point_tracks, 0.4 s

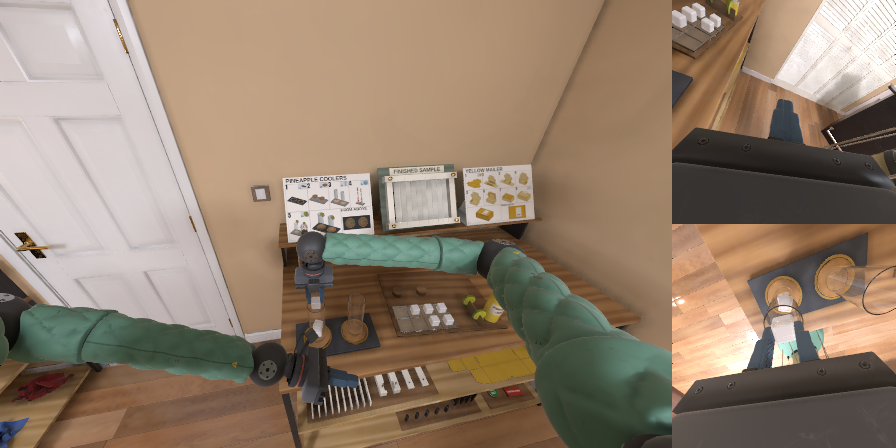R -66 243 725, 0 86 51, 100 -4 7, 28. L 41 382 546, 94 31 16, 9 22 -97, 0. Base. Camera 801, 0 -86 -52
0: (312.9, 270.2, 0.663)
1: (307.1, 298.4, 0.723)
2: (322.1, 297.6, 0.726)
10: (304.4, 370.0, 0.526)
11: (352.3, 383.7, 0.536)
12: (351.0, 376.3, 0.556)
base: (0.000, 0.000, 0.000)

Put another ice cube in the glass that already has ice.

0: (313.1, 272.9, 0.669)
1: (305.8, 300.8, 0.729)
2: (323.8, 299.7, 0.733)
10: (304.3, 369.9, 0.527)
11: (352.2, 383.6, 0.536)
12: (350.8, 376.1, 0.556)
